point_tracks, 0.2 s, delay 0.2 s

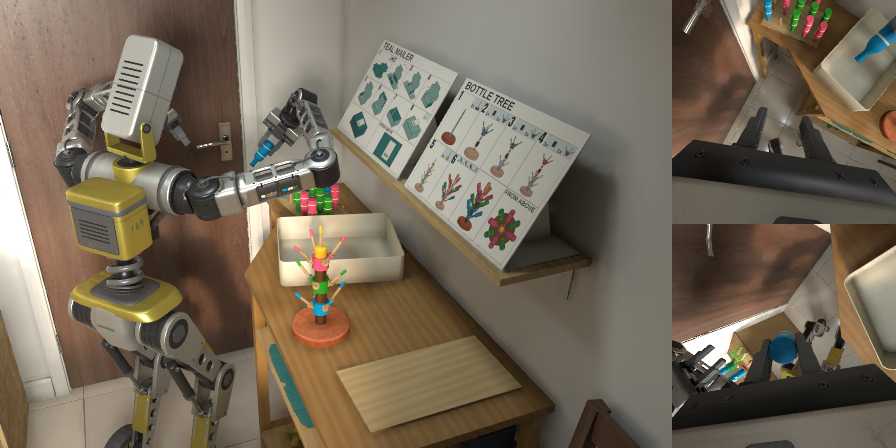R -212 -234 1881, -58 58 57, 75 64 12, 31. L -473 -262 1879, 38 64 67, 60 38 -70, 46. Base. Camera 1047, 1 -88 -47
0: (286.9, 120.4, 1.812)
1: (259.4, 141.1, 1.878)
2: (272.2, 152.2, 1.884)
10: (158.6, 107.7, 1.799)
11: (185.5, 140.8, 1.856)
12: (176.4, 134.7, 1.903)
base: (0.000, 0.000, 0.000)

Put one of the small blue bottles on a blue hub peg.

0: (287.1, 120.3, 1.810)
1: (260.3, 141.5, 1.877)
2: (271.9, 151.5, 1.882)
10: (158.5, 107.7, 1.799)
11: (185.5, 140.8, 1.856)
12: (176.3, 134.7, 1.902)
base: (0.000, 0.000, -0.247)
